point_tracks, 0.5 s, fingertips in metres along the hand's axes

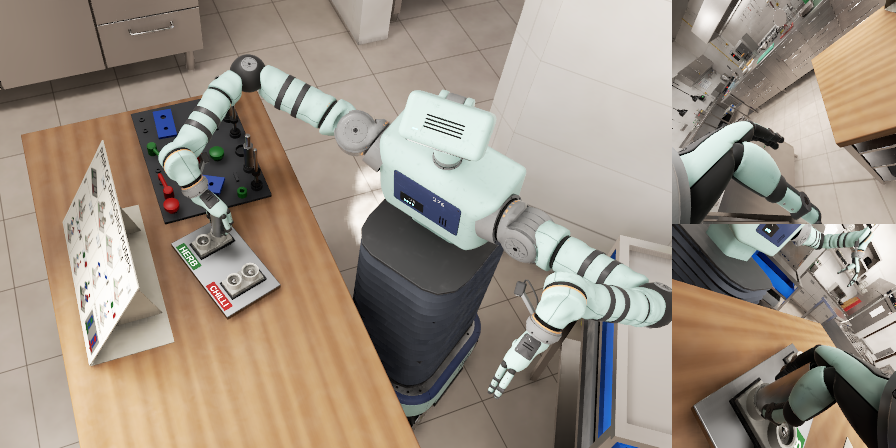R -287 2 1799, -4 60 80, 79 51 -35, 29, tips 12 15 105, 18 57 105, 3 58 105. L 329 286 1401, -6 59 81, 62 -61 49, 81, tips 13 10 103, 18 -89 104, 3 -90 105. Base. Camera 1544, 6 -59 -81
0: (214.2, 192.8, 1.704)
1: (211.5, 218.7, 1.808)
2: (226.2, 228.9, 1.791)
3 thumb: (0.012, 0.015, 0.105)
4 index: (0.018, 0.057, 0.105)
5 middle: (0.003, 0.058, 0.105)
10: (522.6, 343.2, 1.305)
11: (518.8, 353.3, 1.426)
12: (492.5, 390.6, 1.377)
13 thumb: (0.013, 0.010, 0.103)
14 index: (0.018, -0.089, 0.104)
15 middle: (0.003, -0.090, 0.105)
base: (0.000, 0.000, 0.000)

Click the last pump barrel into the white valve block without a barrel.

0: (211.9, 161.7, 1.653)
1: (203.3, 187.3, 1.762)
2: (230.3, 202.9, 1.737)
3 thumb: (0.012, 0.001, 0.105)
4 index: (0.018, 0.077, 0.105)
5 middle: (0.003, 0.077, 0.105)
10: (522.5, 343.2, 1.305)
11: (518.7, 353.4, 1.426)
12: (492.4, 390.7, 1.377)
